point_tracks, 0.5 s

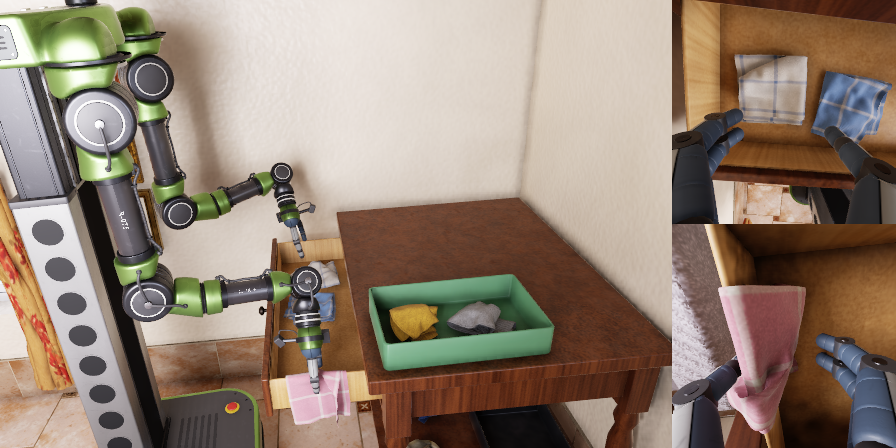R -50 369 1233, 9 88 46, -8 -46 89, 67, tips 0 -41 145, 12 43 146, -12 43 146. L -116 70 1662, 26 86 44, 8 43 -90, 90, tips 0 54 146, 12 -53 147, -12 -52 147. Base. Camera 1542, -5 -90 -43
0: (309.0, 335.9, 1.178)
1: (315.2, 387.4, 1.195)
2: (313.7, 361.7, 1.272)
3: (0.000, -0.041, 0.145)
4: (0.012, 0.043, 0.146)
5: (-0.012, 0.043, 0.146)
10: (288.8, 212.7, 1.610)
11: (300.1, 252.4, 1.613)
12: (299.6, 236.8, 1.711)
13: (0.000, 0.054, 0.146)
14: (0.012, -0.053, 0.147)
15: (-0.012, -0.052, 0.147)
base: (0.000, 0.000, 0.000)

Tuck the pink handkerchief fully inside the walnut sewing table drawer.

0: (309.2, 337.6, 1.174)
1: (315.3, 388.9, 1.192)
2: (313.8, 363.4, 1.267)
3: (0.000, -0.040, 0.145)
5: (-0.012, 0.042, 0.146)
10: (288.8, 212.7, 1.610)
11: (300.1, 252.5, 1.613)
12: (299.6, 236.8, 1.711)
14: (0.012, -0.052, 0.147)
15: (-0.012, -0.053, 0.147)
